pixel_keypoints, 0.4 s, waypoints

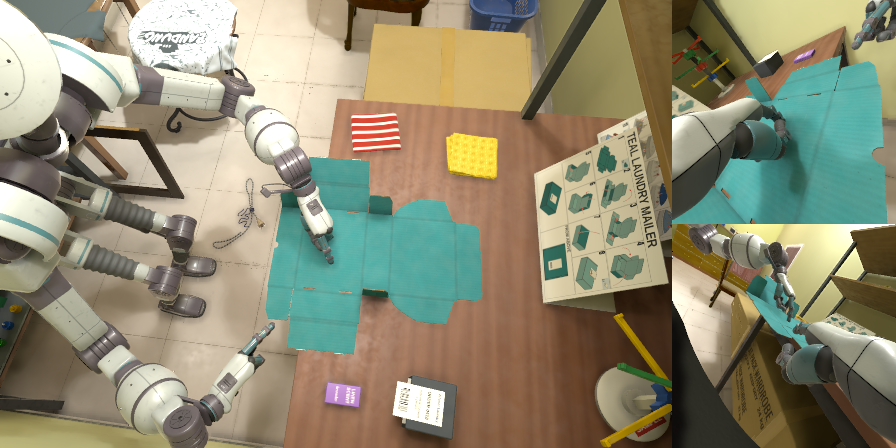R -219 379 1102, 31 10 95, 56 -82 -10, 0, tips 44 96 117, 36 172 125, 8 50 80. L -46 44 1213, 9 51 85, -58 -67 46, 0, tips 44 -96 117, 40 -136 150, 8 -50 80. Base. Camera 1881, -3 -42 -91

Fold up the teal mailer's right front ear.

R403700572423689565427681565t501500501i500500500m500500500 L479493506482519508486525508t500500500i500504502m500500500 B500500500
